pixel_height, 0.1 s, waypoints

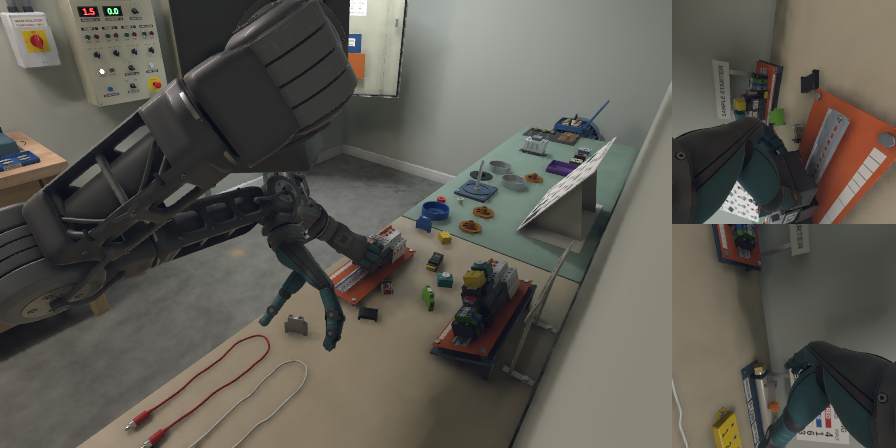R -53 473 452, -27 72 -64, 93 4 -35, 96, tips 15 -12 123, 21 106 124, 4 106 125, -13 107 122. L 84 615 853, 44 69 58, -76 -5 65, 52, tips 16 -13 124, 21 -81 125, 4 -81 125, -13 -80 121. Base. Camera 687, 1 51 86, 100 -2 0

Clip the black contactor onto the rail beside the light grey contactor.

R297329214500500499500t500500500i500500500r500500500 L363260060509502506486t501451482i499530493m501517496r501508499 B500500500
